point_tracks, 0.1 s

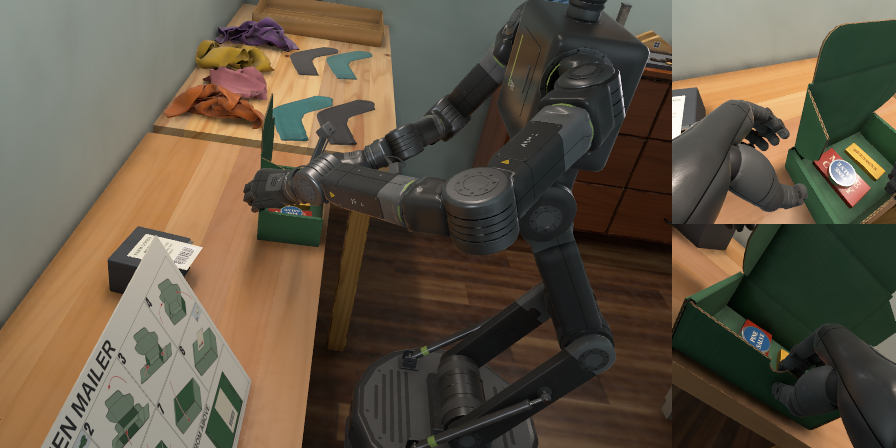R -26 -61 1461, -43 76 48, -90 -35 -25, 0, tips 14 41 123, 20 54 125, 3 54 125, -13 54 123, -29 56 110. L -115 -56 1270, 4 29 96, 97 23 -11, 57, tips 15 -11 125, 21 -82 125, 4 -83 125, -13 -82 122, -27 -84 111. Base. Camera 1580, 13 -84 -53
0: (346.7, 154.2, 1.403)
1: (327.6, 198.2, 1.463)
2: (319.8, 195.0, 1.458)
3: (0.014, 0.041, 0.123)
4: (0.020, 0.054, 0.125)
5: (0.003, 0.054, 0.125)
6: (-0.013, 0.054, 0.123)
7: (-0.029, 0.056, 0.110)
10: (269.5, 173.0, 1.155)
11: (296.3, 199.2, 1.265)
12: (259.7, 190.7, 1.274)
13: (0.015, -0.011, 0.125)
14: (0.021, -0.082, 0.125)
15: (0.004, -0.083, 0.125)
16: (-0.013, -0.082, 0.122)
17: (-0.027, -0.084, 0.111)
base: (0.000, 0.000, 0.000)

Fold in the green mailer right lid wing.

0: (345.4, 153.5, 1.400)
1: (326.4, 197.2, 1.462)
2: (318.6, 193.8, 1.458)
3: (0.014, 0.040, 0.123)
4: (0.020, 0.056, 0.125)
5: (0.003, 0.056, 0.125)
6: (-0.013, 0.056, 0.123)
7: (-0.029, 0.058, 0.110)
10: (297.8, 168.3, 1.173)
11: (316.0, 202.7, 1.276)
12: (289.2, 195.0, 1.285)
13: (0.015, -0.021, 0.125)
14: (0.021, -0.070, 0.125)
15: (0.004, -0.071, 0.125)
16: (-0.013, -0.070, 0.122)
17: (-0.027, -0.079, 0.109)
